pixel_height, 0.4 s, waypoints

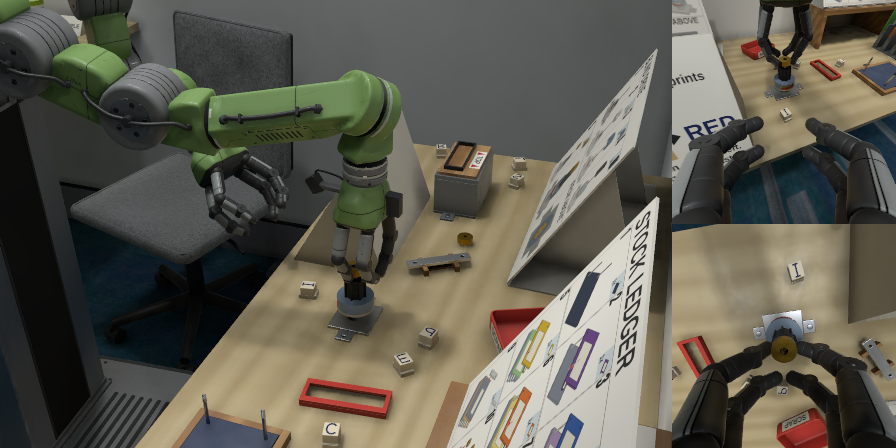R 23 648 954, -1 100 0, 47 0 88, 22, tips 19 -18 146, 18 20 146, -18 9 143, -18 -10 143. L -138 636 1099, 59 58 -56, -69 0 -73, 46, tips 18 31 147, 18 -31 147, -18 -31 147, -18 31 147. Base. Camera 741, -2 51 86, 100 3 0

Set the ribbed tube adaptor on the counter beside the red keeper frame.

R364263093500395499484t500511497i500486495m500497499r500503499 L260214105500500500501t500499500i500500500m500500500r500500500
